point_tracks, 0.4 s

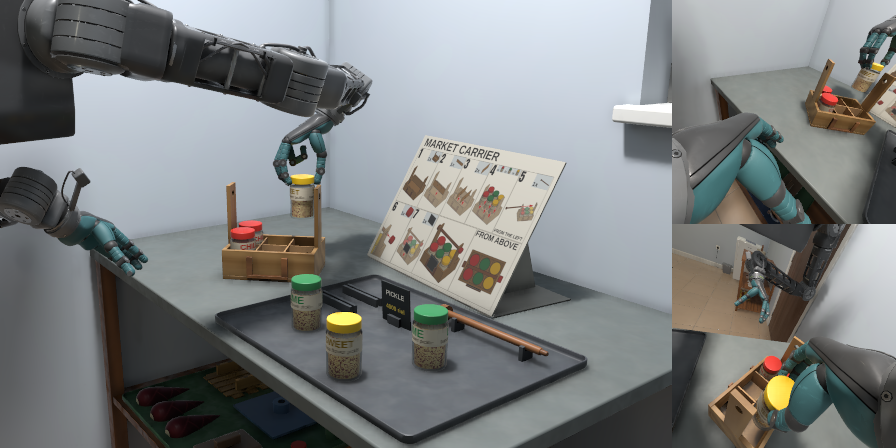R -70 -94 1489, 1 100 7, -99 2 -12, 44, tips 15 17 124, 24 75 125, 6 76 125, -10 43 56. L -359 73 1280, 69 71 15, 11 10 -99, 96, tips 15 12 123, 21 -106 124, 4 -106 125, -13 -107 122. Base. Camera 474, 0 -97 -25
0: (300.2, 119.3, 1.480)
1: (316.6, 177.3, 1.493)
2: (285.8, 177.8, 1.485)
3: (0.015, 0.017, 0.124)
4: (0.024, 0.075, 0.125)
5: (0.006, 0.076, 0.125)
6: (-0.010, 0.043, 0.056)
10: (83.7, 215.9, 1.262)
11: (127.7, 269.2, 1.222)
12: (138.9, 258.8, 1.337)
13: (0.015, 0.012, 0.123)
14: (0.021, -0.106, 0.124)
15: (0.004, -0.106, 0.125)
16: (-0.013, -0.107, 0.122)
base: (0.000, 0.000, 0.000)

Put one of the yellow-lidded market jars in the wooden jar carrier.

0: (300.8, 138.4, 1.490)
1: (313.8, 196.0, 1.502)
2: (290.4, 196.5, 1.496)
3: (0.016, 0.038, 0.120)
4: (0.022, 0.065, 0.123)
5: (0.006, 0.066, 0.123)
10: (83.6, 215.9, 1.262)
11: (127.6, 269.3, 1.222)
12: (138.8, 258.9, 1.336)
